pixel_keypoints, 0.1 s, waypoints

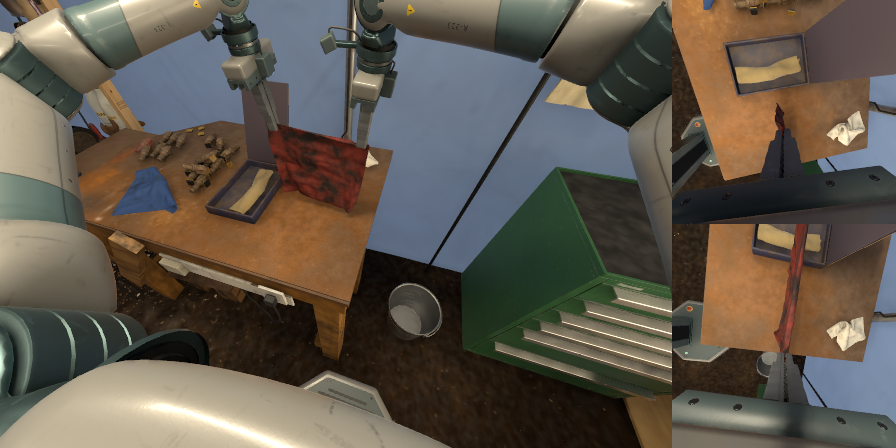R 64 -201 563, -3 52 86, 30 -81 50, 2. L -165 -262 610, 11 55 82, 31 -81 50, 2. Base. Head 18 50. Camera 641, 0 -64 -77

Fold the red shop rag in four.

R533293481525372489526367482 L417268485437342485435347491 B500499500 E497500
